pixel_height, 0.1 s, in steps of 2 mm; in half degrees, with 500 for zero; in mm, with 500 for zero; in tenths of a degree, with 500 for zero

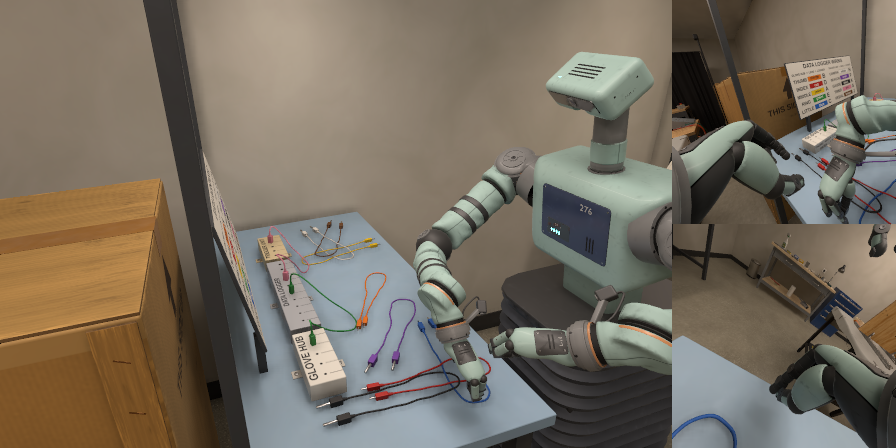R 235 653 645, 17 98 1, 11 -1 -99, 0, tips 8 39 101, 18 38 104, 6 37 57. L 244 478 562, -19 77 61, 98 21 4, 14, tips 13 -20 104, 13 -58 105, 5 -36 62. Base. Camera 1535, -2 40 92, 100 5 0

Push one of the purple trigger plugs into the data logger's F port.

R473392443500506498501t501494502i501506502m500500502 L505351529500500500501t500500500i500500500m500500500 B500500500
